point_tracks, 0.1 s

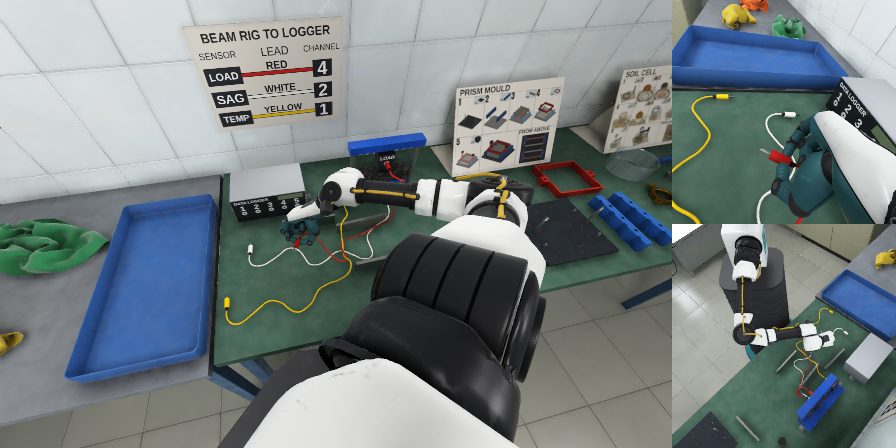R -102 56 755, -13 87 47, -96 -24 17, 1, tips 18 36 106, 18 58 107, 7 45 63, -10 43 55, -22 42 51. Base. Head -55 51. Camera 703, 0 -62 -78
0: (301.0, 203.8, 0.699)
1: (301.2, 244.4, 0.754)
2: (294.1, 242.5, 0.757)
3: (0.018, 0.036, 0.106)
4: (0.018, 0.058, 0.107)
5: (0.007, 0.045, 0.063)
6: (-0.010, 0.043, 0.055)
7: (-0.022, 0.042, 0.051)
base: (0.000, 0.000, 0.000)
head: (-0.959, 0.891)

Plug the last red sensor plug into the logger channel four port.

0: (300.7, 200.5, 0.704)
1: (297.6, 240.7, 0.759)
2: (291.2, 238.0, 0.764)
3: (0.019, 0.042, 0.103)
4: (0.019, 0.053, 0.104)
5: (0.007, 0.044, 0.062)
6: (-0.010, 0.042, 0.056)
head: (-0.957, 0.891)
